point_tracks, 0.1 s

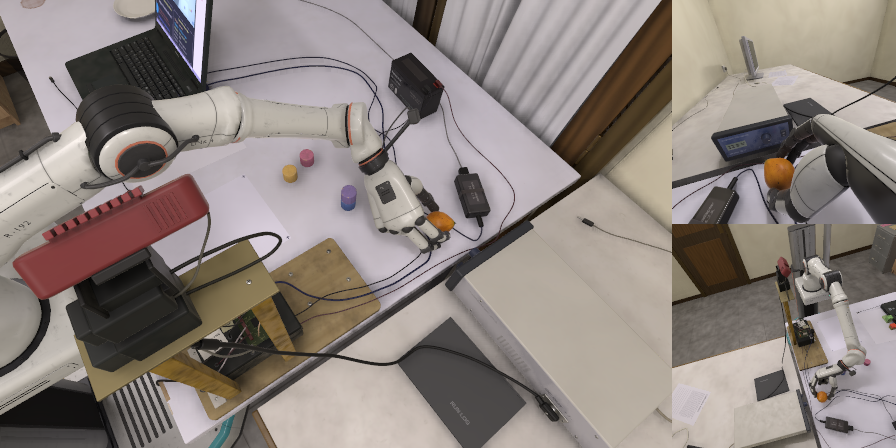R 223 -6 902, 66 31 68, 7 88 -47, 51, tips 21 30 176, 33 103 178, 9 103 177, -14 60 80, -31 59 73. Camera 860, 0 -46 -89
0: (405.5, 202.0, 0.820)
1: (431.9, 206.7, 0.918)
2: (437.7, 234.8, 0.885)
3: (0.021, 0.030, 0.176)
4: (0.033, 0.103, 0.178)
5: (0.009, 0.103, 0.177)
6: (-0.014, 0.060, 0.080)
7: (-0.031, 0.059, 0.073)

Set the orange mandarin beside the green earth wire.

0: (397.3, 194.0, 0.792)
1: (425.9, 202.8, 0.887)
2: (430.4, 225.5, 0.861)
3: (0.023, 0.044, 0.173)
4: (0.033, 0.096, 0.176)
5: (0.009, 0.097, 0.176)
6: (-0.015, 0.062, 0.079)
7: (-0.031, 0.059, 0.072)
